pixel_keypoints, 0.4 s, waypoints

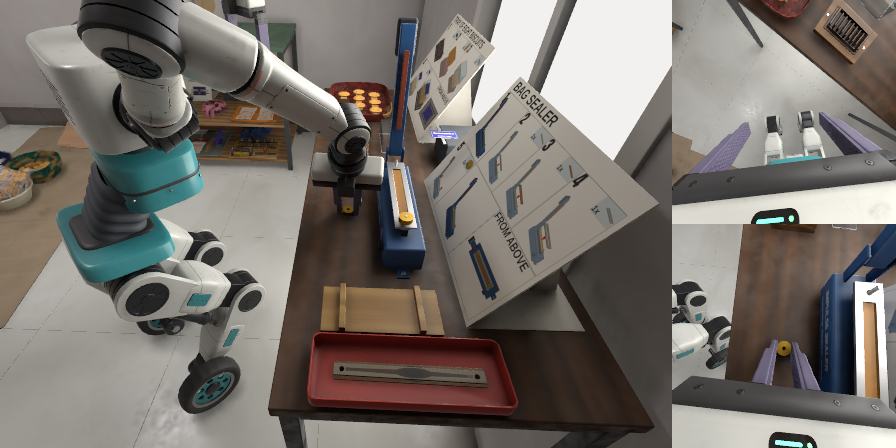R 27 -36 775, 4 44 90, 99 8 -8, 24. L -226 -426 927, -1 75 66, 67 49 -56, 128. Base. Camera 504, 1 -75 -66

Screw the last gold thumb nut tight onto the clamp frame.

R511415483502461485519463487 B500500500
